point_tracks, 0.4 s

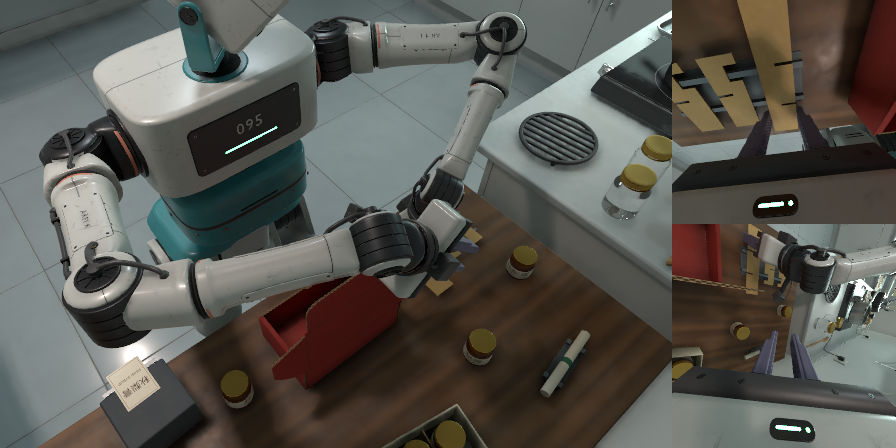R 193 47 787, 56 10 83, 55 -79 -28, 25. L 131 40 1129, -21 37 90, -79 49 -38, 45. Base. Camera 928, 0 -62 -78
0: (429.3, 249.7, 0.688)
1: (452.1, 265.3, 0.793)
2: (470.2, 242.6, 0.780)
10: (413.5, 220.5, 1.021)
11: (383.6, 248.7, 1.117)
12: (405.5, 233.9, 1.141)
base: (0.000, 0.000, 0.000)

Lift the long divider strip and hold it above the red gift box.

10: (425.6, 203.0, 0.977)
11: (390.5, 235.1, 1.066)
12: (410.0, 223.8, 1.093)
